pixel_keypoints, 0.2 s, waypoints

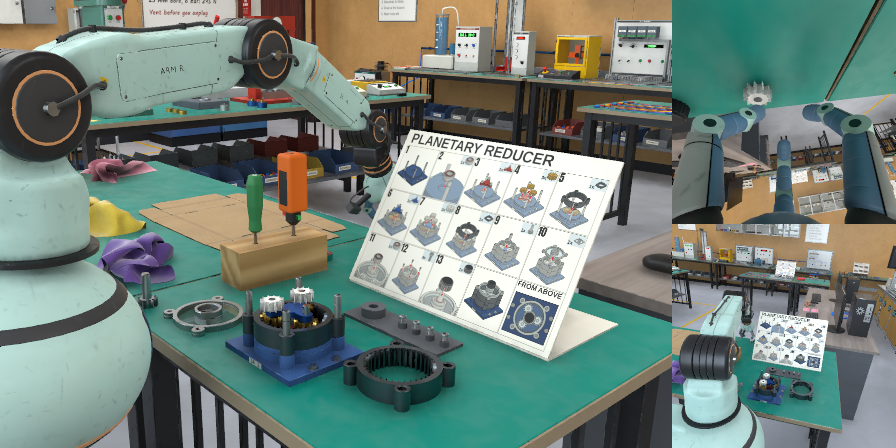R 134 -6 1502, 32 70 63, -20 -60 77, 49, tips 0 -33 146, 28 16 146, -28 16 146. Base. Camera 452, 0 -96 -27

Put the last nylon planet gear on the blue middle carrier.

R545440501565518499556486503t500500500i500500500m499500500
